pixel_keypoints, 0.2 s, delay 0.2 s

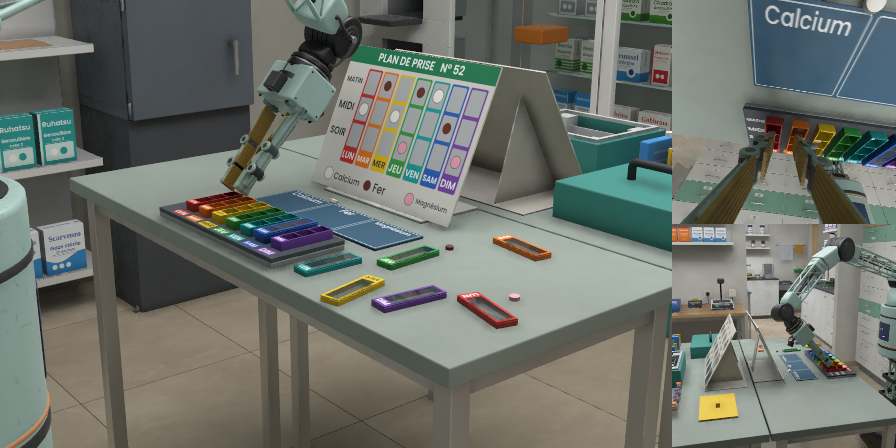R -181 -86 1864, -52 84 -16, 61 23 -76, 34. Base. Camera 546, -1 -95 -30

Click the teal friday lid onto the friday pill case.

R444347494400419492416428491 B500500500
